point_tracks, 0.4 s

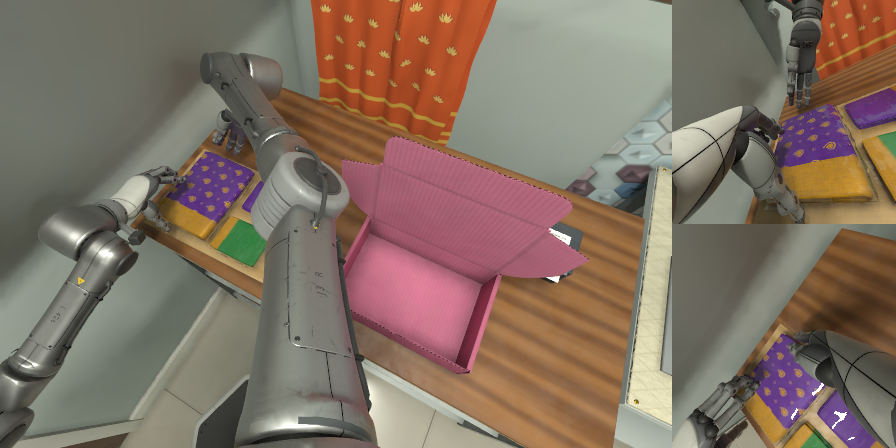R -298 -164 759, -62 77 16, -9 -27 96, 38, tips 30 104 101, 28 151 109, 5 166 110, -19 156 105. L -387 -50 774, 18 19 97, -12 98 -17, 104, tips 9 10 133, 25 -112 135, 6 -113 135, -11 -113 131. Base. Camera 729, -4 -44 -90
0: (237.0, 111.0, 0.740)
1: (204.1, 154.0, 0.731)
2: (211.2, 152.4, 0.787)
3: (0.030, 0.104, 0.101)
4: (0.028, 0.151, 0.109)
5: (0.005, 0.166, 0.110)
6: (-0.019, 0.156, 0.105)
10: (134.0, 187.0, 0.658)
11: (167.6, 227.4, 0.763)
12: (178.1, 177.4, 0.784)
13: (0.009, 0.010, 0.133)
14: (0.025, -0.112, 0.135)
15: (0.006, -0.113, 0.135)
16: (-0.011, -0.113, 0.131)
base: (0.000, 0.000, 0.000)

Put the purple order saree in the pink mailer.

0: (237.7, 122.1, 0.765)
1: (206.2, 164.1, 0.756)
2: (212.8, 161.8, 0.811)
4: (0.029, 0.154, 0.105)
6: (-0.020, 0.156, 0.105)
10: (144.0, 193.5, 0.686)
11: (175.3, 231.5, 0.792)
12: (184.9, 183.1, 0.813)
